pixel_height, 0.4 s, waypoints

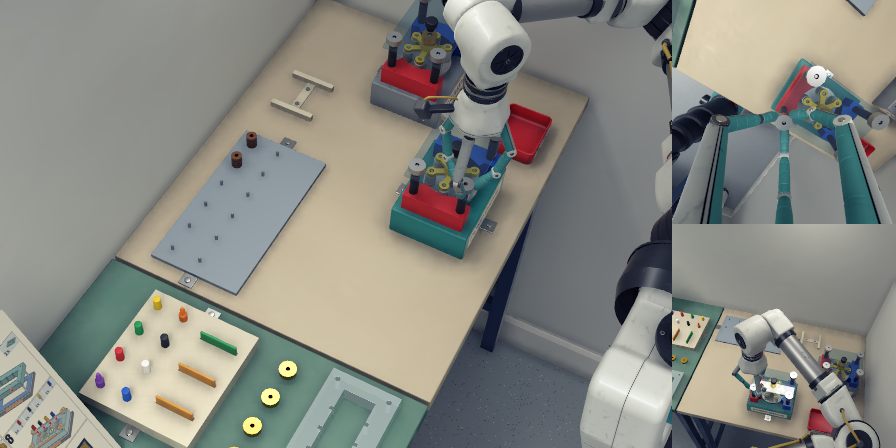R 242 1294 1063, 0 100 0, 41 0 91, 20, tips 0 -16 198, 15 6 199, -14 9 199. Base. Camera 1439, 3 80 60, 100 -4 0

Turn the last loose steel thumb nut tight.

R464183145501625500485t500510497i482495494m515489494 B500500500
